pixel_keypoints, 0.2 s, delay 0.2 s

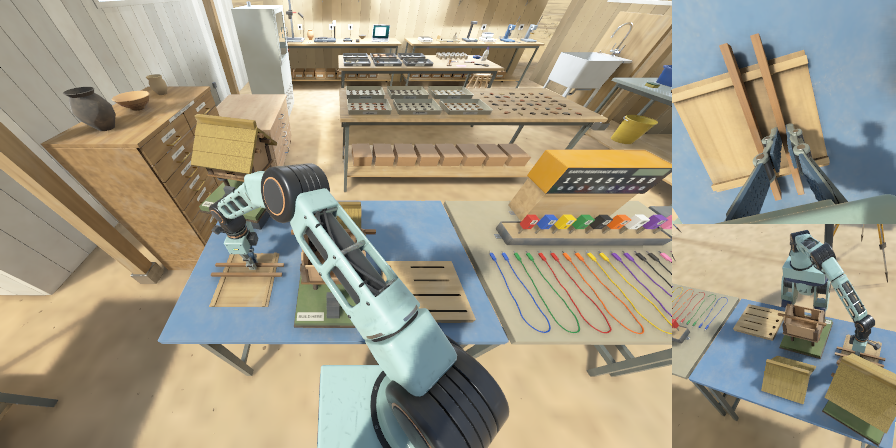R -314 148 845, -1 68 74, 1 -74 68, 11. Base. Head 0 47. Camera 721, 0 -69 -73

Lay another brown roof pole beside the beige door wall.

R404518465413552473414546464 B500500500
